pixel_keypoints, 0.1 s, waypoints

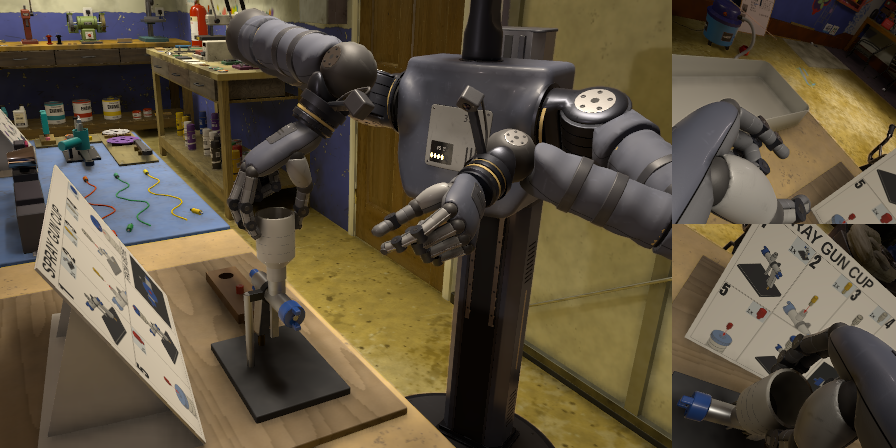R -81 1 804, -1 94 35, -96 9 -27, 43, tips 7 17 124, 25 74 125, 7 76 125, -10 43 56, -22 42 51. L 62 16 724, -90 43 6, -11 -35 93, 23, tips 16 -20 125, 15 -74 126, 6 -43 74, -10 -40 66, -22 -39 59. Base. Camera 1311, 1 -94 -35

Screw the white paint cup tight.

R436364500457495498420501503t500499500i500501500m500501500r500500500l500500500 L644454499548508502556529496i500500500m500500499r500500499l500500500 B500500501
